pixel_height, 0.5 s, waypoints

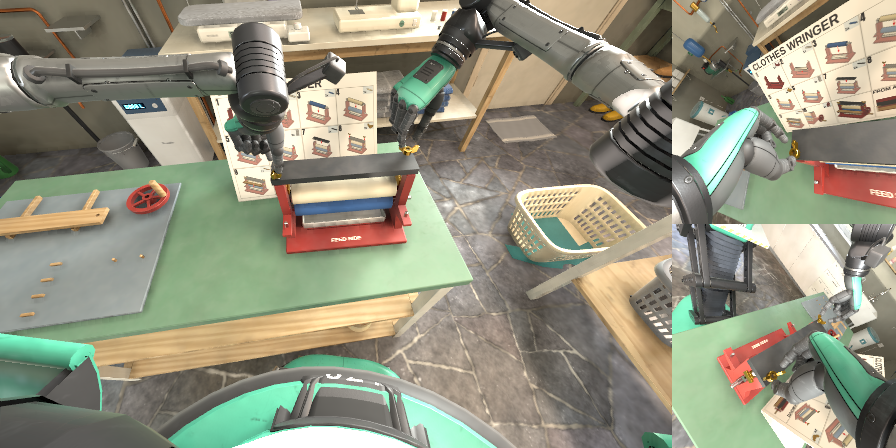R 150 306 430, -1 100 1, -83 -1 -56, 13, tips 15 27 125, 15 66 126, 6 44 74, -10 40 66, -22 39 59. L -123 306 363, 0 100 1, 56 1 -83, 12, tips 15 -27 124, 15 -66 125, 6 -43 74, -10 -40 66, -21 -39 60. Base. Head 6 50. Camera 545, -1 82 57, 100 1 0

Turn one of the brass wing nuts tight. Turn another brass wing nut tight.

R407144222500497498499t500500500i500500500m500500500r500500500l500500500 L274167222499496501499t500500500i500500500m500500500r500500500l500500499 B500500500
